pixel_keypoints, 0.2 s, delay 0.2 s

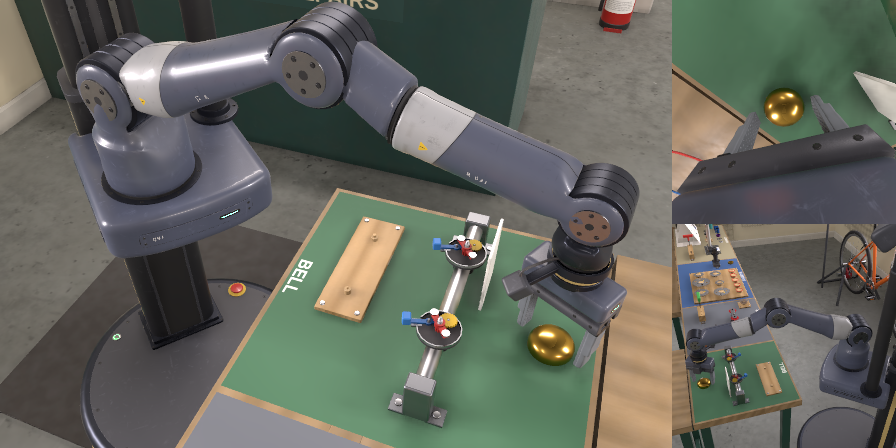R 279 143 806, 3 73 68, -65 -51 57, 76. Base. Camera 1537, -3 -73 -68

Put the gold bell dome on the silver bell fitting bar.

R735576505 B500500500
